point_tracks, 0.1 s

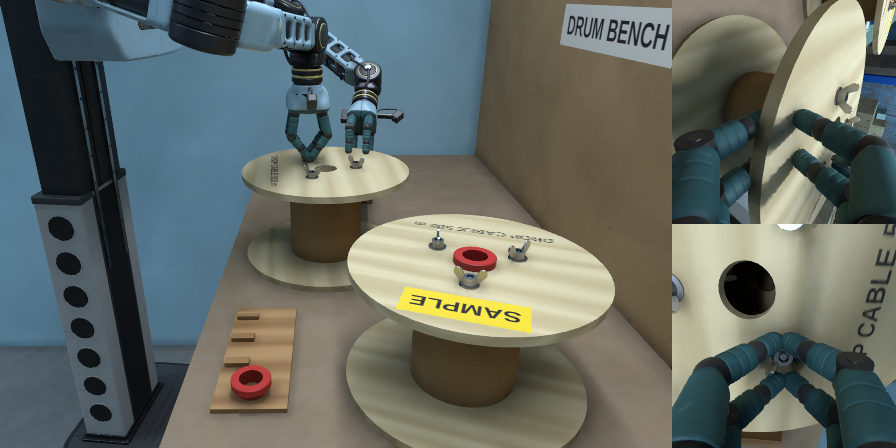R -56 -149 1081, -1 92 40, -99 6 -15, 0, tips 19 -7 131, 19 5 130, -19 6 131, -19 -6 130. L 47 -152 1157, -13 85 -51, -9 -52 -85, 12, tips 19 14 128, 19 -14 129, -19 -15 129, -19 14 129. Base. Camera 1299, 0 -92 -40
0: (306.3, 89.1, 1.033)
1: (312.2, 149.3, 1.083)
2: (302.4, 149.7, 1.080)
3: (0.019, -0.007, 0.131)
4: (0.019, 0.005, 0.130)
5: (-0.019, 0.006, 0.131)
6: (-0.019, -0.006, 0.130)
10: (362.4, 111.5, 1.218)
11: (356.2, 148.2, 1.144)
12: (357.0, 157.4, 1.170)
13: (0.019, 0.014, 0.128)
14: (0.019, -0.014, 0.129)
15: (-0.019, -0.015, 0.129)
16: (-0.019, 0.014, 0.129)
base: (0.000, 0.000, 0.000)

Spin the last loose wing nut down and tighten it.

0: (306.0, 88.9, 1.034)
1: (311.8, 148.9, 1.084)
2: (302.1, 149.6, 1.079)
3: (0.019, -0.005, 0.130)
4: (0.019, 0.002, 0.129)
5: (-0.019, 0.002, 0.129)
6: (-0.019, -0.004, 0.129)
10: (362.1, 111.3, 1.218)
11: (356.1, 149.8, 1.149)
12: (356.6, 155.6, 1.166)
13: (0.019, 0.003, 0.124)
14: (0.019, 0.006, 0.119)
15: (-0.019, 0.008, 0.118)
16: (-0.019, -0.006, 0.120)
